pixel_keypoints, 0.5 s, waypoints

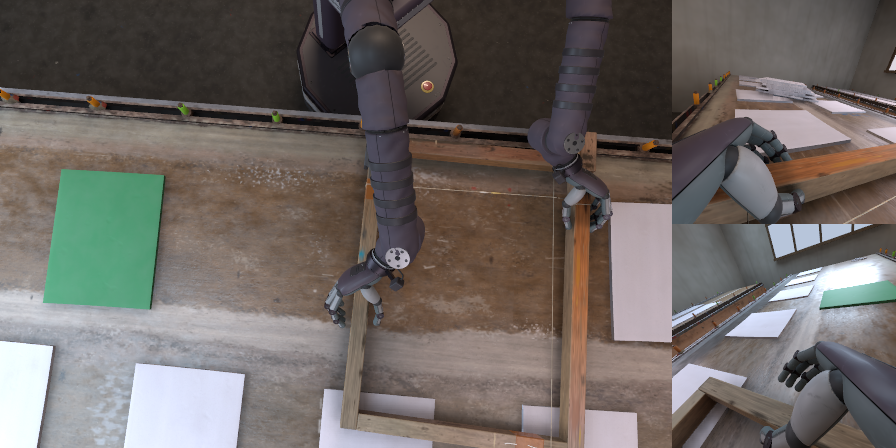R 52 219 1144, 10 84 53, -99 4 12, 62, tips 15 3 140, 21 80 141, 4 81 140, -13 81 136, -28 84 121. L 596 3 1234, 4 83 55, -98 -8 20, 33, tips 17 -18 139, 21 -66 141, 5 -64 141, -13 -63 136, -28 -62 121. Camera 2051, -1 -14 -99

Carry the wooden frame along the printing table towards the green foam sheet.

R518581500540642500504643500t500500500i500500500m500499500r500500500l500500500 L749438509722500511755504508t498511500i500488499m500487499r500486500l501484500
